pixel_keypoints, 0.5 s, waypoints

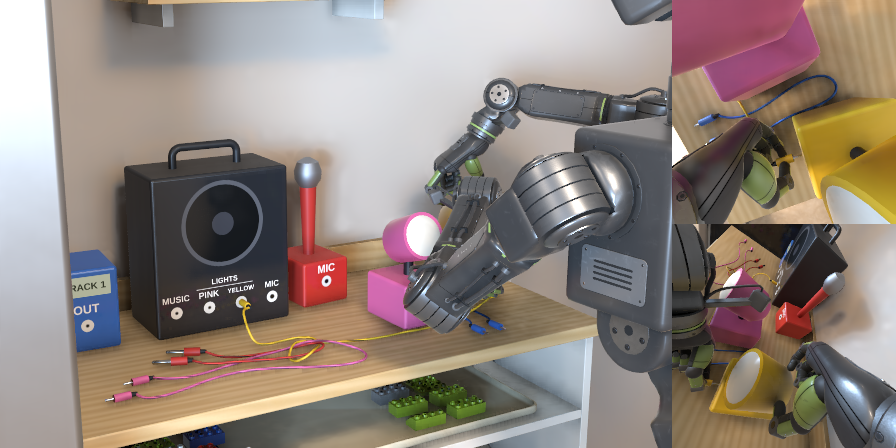R 235 -35 1958, 10 96 25, -99 13 -11, 30, tips 15 15 107, 16 77 106, 6 44 68, -10 41 60, -21 40 55. L 288 115 1897, 52 39 76, 47 -87 13, 0, tips 17 -36 107, 19 -55 109, 7 -45 62, -10 -43 56, -22 -42 50. Base. Camera 627, 0 -97 -25

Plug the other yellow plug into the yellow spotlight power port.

R617386501629475500612479501t501504500i500496501m500500500r500500500l500499501 L625555503653582505648596505t503483490i503516489m500500500r499499499l499500499 B500500500
